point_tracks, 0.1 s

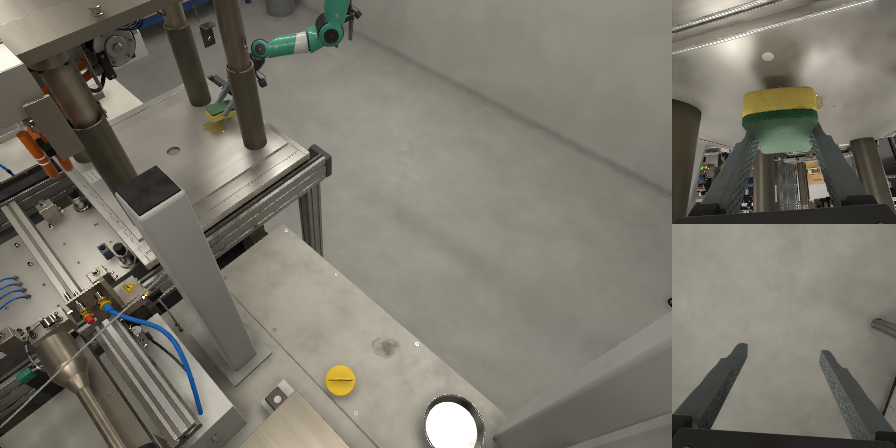R 35 -862 1945, -1 59 81, -72 56 -41, 80. L -401 -407 1450, -61 74 27, 58 65 -48, 53. Base. Camera 1946, 0 -59 -81
0: (343.0, 14.6, 1.848)
1: (350.0, 36.1, 1.965)
2: (334.8, 44.1, 1.924)
10: (239.7, 78.6, 1.418)
11: (225.6, 112.6, 1.432)
12: (216.2, 101.8, 1.467)
base: (0.000, 0.000, 0.000)

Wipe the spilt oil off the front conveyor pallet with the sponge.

0: (342.9, 14.6, 1.848)
1: (350.0, 36.1, 1.965)
2: (334.8, 44.1, 1.924)
10: (225.9, 85.1, 1.413)
11: (213.7, 119.8, 1.437)
12: (205.2, 108.9, 1.472)
